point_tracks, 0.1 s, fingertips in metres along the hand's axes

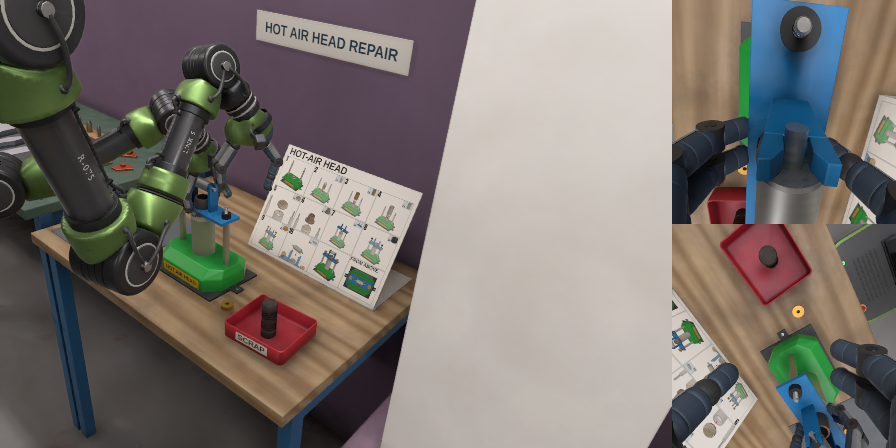R -173 -76 986, -11 88 46, -88 13 -46, 68, tips 0 -43 145, 12 42 147, -12 42 147. L -305 -45 1153, -11 88 47, 60 -32 74, 47, tips 0 33 145, 12 -31 146, -12 -31 146. Base. Camera 706, 10 -88 -46
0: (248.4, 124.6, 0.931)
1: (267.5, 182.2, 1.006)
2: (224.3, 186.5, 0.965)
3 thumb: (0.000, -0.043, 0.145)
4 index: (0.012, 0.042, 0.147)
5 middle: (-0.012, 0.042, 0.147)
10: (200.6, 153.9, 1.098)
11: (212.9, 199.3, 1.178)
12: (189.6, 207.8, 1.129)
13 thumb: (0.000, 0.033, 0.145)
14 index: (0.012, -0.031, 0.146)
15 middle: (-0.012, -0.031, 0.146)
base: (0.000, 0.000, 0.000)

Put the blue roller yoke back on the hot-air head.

0: (245.6, 132.4, 0.937)
1: (261.0, 189.4, 1.008)
2: (226.2, 193.1, 0.976)
3 thumb: (0.000, -0.032, 0.146)
4 index: (0.012, 0.032, 0.147)
5 middle: (-0.012, 0.032, 0.147)
10: (200.5, 153.8, 1.097)
11: (210.5, 200.1, 1.173)
12: (192.1, 206.8, 1.134)
13 thumb: (0.000, 0.025, 0.144)
14 index: (0.012, -0.025, 0.146)
15 middle: (-0.012, -0.025, 0.145)
